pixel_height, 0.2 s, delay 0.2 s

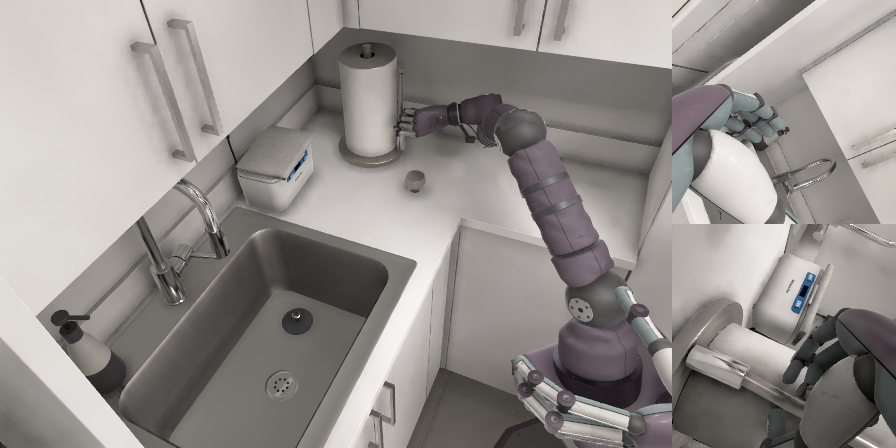R 113 863 1292, -64 28 71, -74 0 -67, 13, tips 16 21 121, 16 63 122, 7 35 79, -9 32 70, -22 31 63. L 199 461 297, -50 0 86, 85 -15 50, 114, tips 15 24 137, 21 -109 141, 4 -109 141, -13 -110 136, -28 -111 118. Camera 975, -6 70 72, 100 9 0

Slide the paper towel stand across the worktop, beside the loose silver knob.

R395120105500500500501t500500501i500501501m500500500r500500500l500501500 L576332514500500500500
